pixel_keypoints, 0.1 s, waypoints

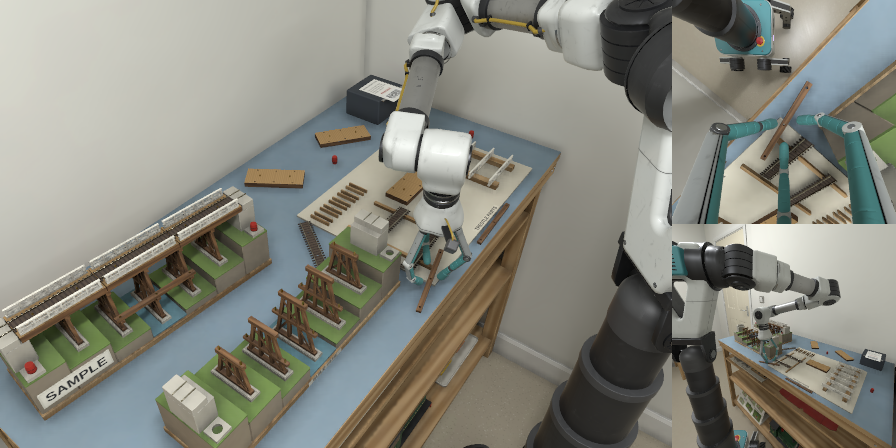R 183 93 1087, 4 68 74, -92 -26 29, 38, tips 0 -18 200, 25 14 199, -25 15 200. Base. Camera 817, 0 -75 -66

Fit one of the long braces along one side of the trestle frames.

R598510501606577502580566501t500500499i500500500m501500500 B500500501
